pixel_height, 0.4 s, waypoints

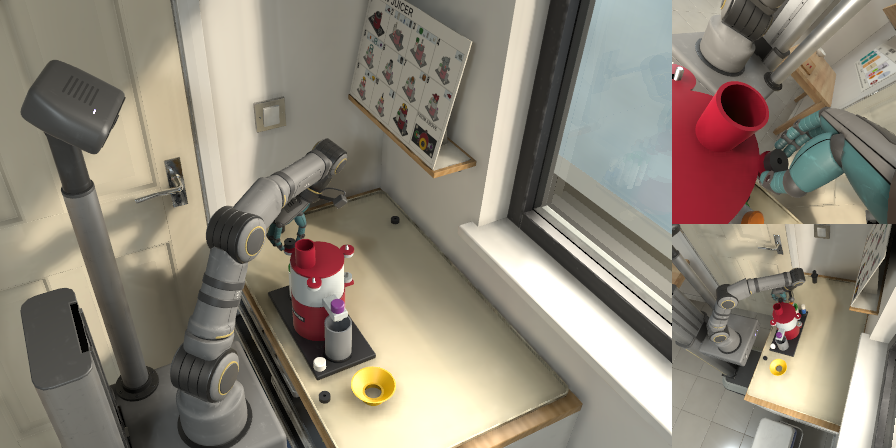R -108 942 1124, 0 100 0, -90 0 -44, 29, tips 13 19 104, 18 60 105, 4 60 105. Base. Camera 1177, 0 62 78, 100 0 0

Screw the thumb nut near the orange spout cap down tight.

R288241234500520500478t500506499i500496500m500498500 B500500500
